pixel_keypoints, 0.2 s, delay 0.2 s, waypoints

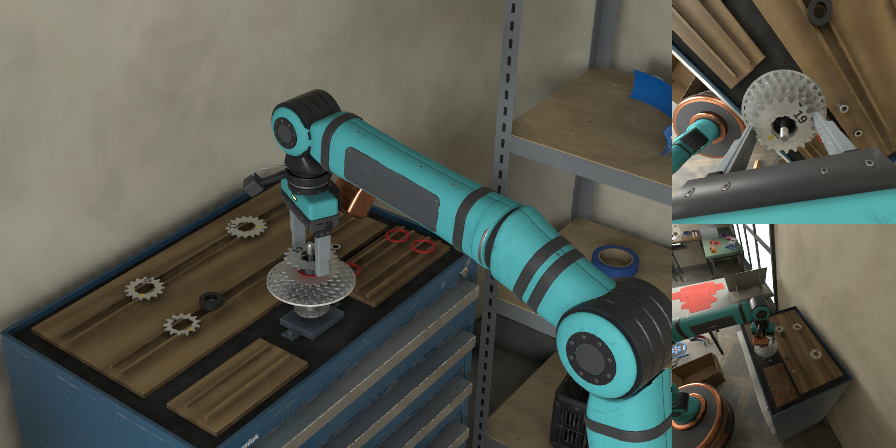R -40 45 1733, 1 85 52, -43 -47 77, 79. Camera 1073, -1 -85 -52

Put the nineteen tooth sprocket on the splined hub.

R472446502486567504463525500
